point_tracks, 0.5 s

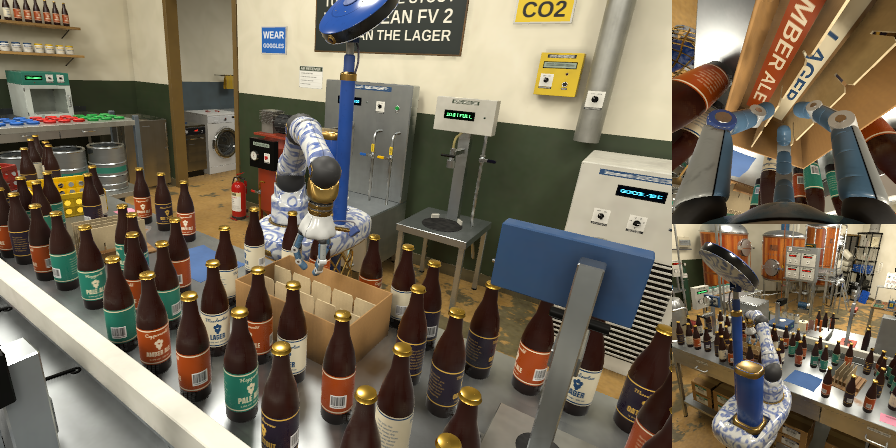R -59 107 1082, -13 91 40, -59 25 -77, 26, tips 0 -21 146, 18 11 147, -18 10 147. Base. Camera 632, 5 -94 -34
0: (317.5, 222.2, 1.035)
1: (317.6, 262.1, 1.100)
2: (306.2, 267.9, 1.065)
3: (0.000, -0.021, 0.146)
4: (0.018, 0.011, 0.147)
5: (-0.018, 0.010, 0.147)
base: (0.000, 0.000, 0.000)

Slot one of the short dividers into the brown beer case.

0: (279.7, 197.6, 1.084)
1: (280.6, 236.9, 1.149)
2: (271.1, 242.6, 1.110)
5: (-0.018, 0.011, 0.147)
